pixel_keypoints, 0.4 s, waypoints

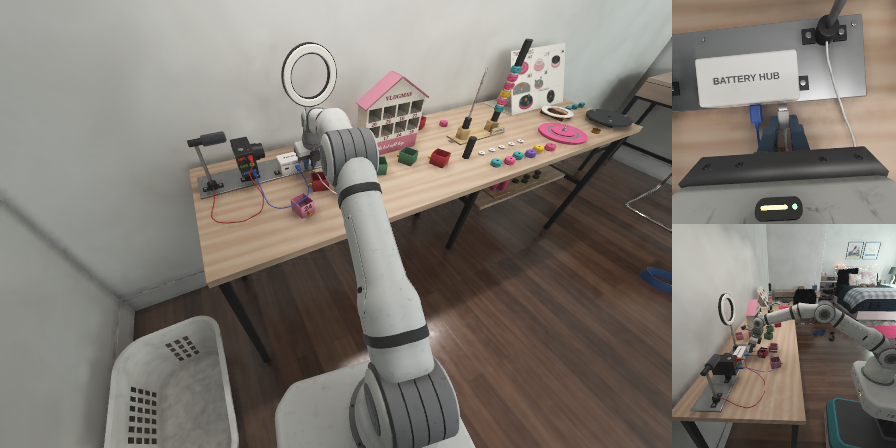R -100 -220 996, -16 41 90, 90 -31 30, 16. Camera 608, 0 -70 -72

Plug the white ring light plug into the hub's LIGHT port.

R474377506469411507475410502
